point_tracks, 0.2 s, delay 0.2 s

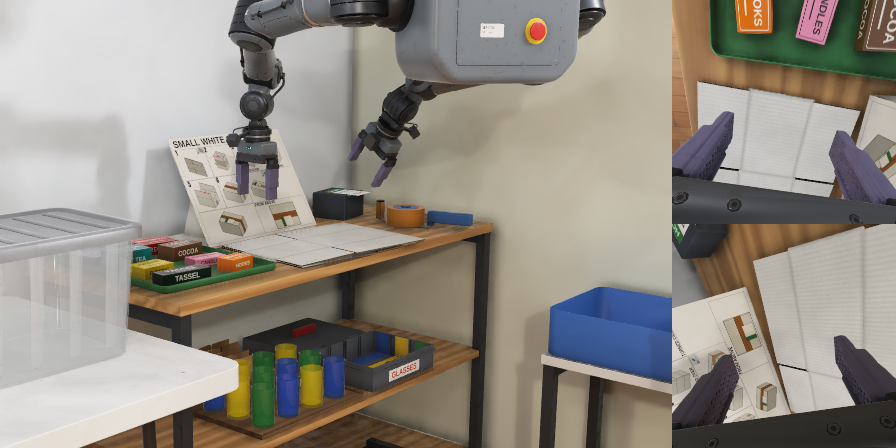R 76 -142 2683, -41 72 56, 56 68 -47, 94. L -189 -77 2480, -1 98 19, -70 -14 70, 94. Base. Camera 551, 1 -98 -19
0: (384.7, 132.4, 2.616)
1: (351.7, 153.8, 2.709)
2: (377.2, 182.8, 2.656)
10: (256.0, 140.8, 2.457)
11: (240.8, 188.1, 2.519)
12: (271.8, 193.9, 2.440)
base: (0.000, 0.000, 0.000)

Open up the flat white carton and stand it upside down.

0: (384.5, 146.8, 2.623)
1: (351.6, 167.6, 2.716)
2: (376.9, 196.9, 2.663)
10: (256.2, 155.9, 2.464)
11: (241.0, 202.7, 2.526)
12: (271.9, 208.9, 2.447)
